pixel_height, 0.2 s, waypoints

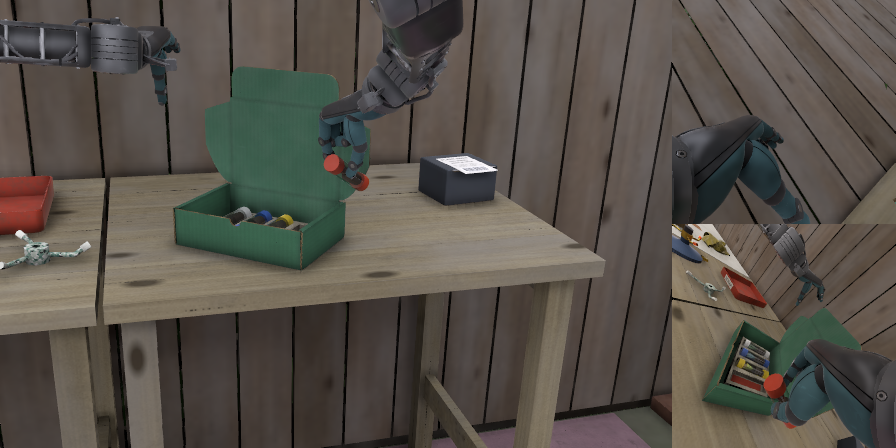R 16 299 1096, -2 97 24, -72 -18 67, 13, tips 15 26 124, 16 64 125, 6 45 63, -10 44 56. L -308 206 1374, 6 71 70, -6 70 -71, 96, tips 15 12 123, 21 -106 124, 4 -106 125, -13 -107 122. Base. Camera 458, 1 34 94, 100 -3 0

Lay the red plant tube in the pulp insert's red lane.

R317176136503485488487t501511497i501490497m500500500r500500500 L167071253500500500500i500500500m500500500 B500500500
